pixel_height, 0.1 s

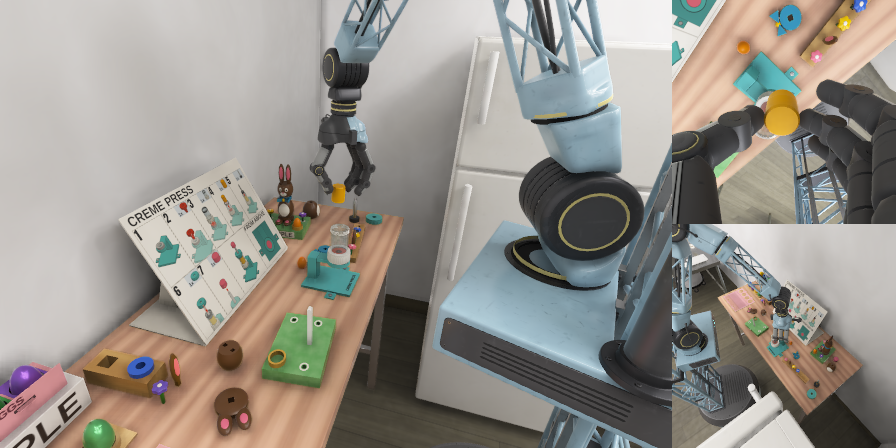R 21 350 925, -1 100 1, 91 1 41, 31, tips 0 -31 175, 30 38 178, 0 24 177, -30 38 178. Base. Camera 603, 1 45 89, 100 -3 0

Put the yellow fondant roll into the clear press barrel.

R340190257499490499485t500502499i500500500m500497499r500500500 B500500500
